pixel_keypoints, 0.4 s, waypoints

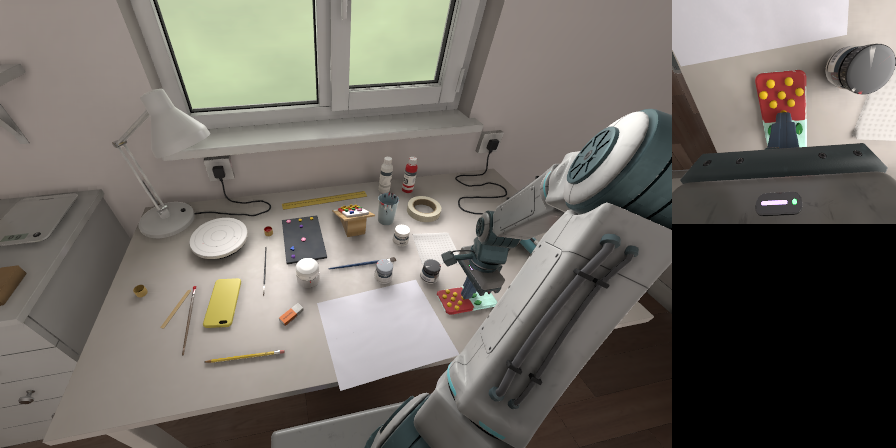R 333 176 760, 0 74 67, -19 -66 72, 0. Base. Head -11 42. Camera 1421, 0 -74 -67

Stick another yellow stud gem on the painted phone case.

R644558506 B500500500
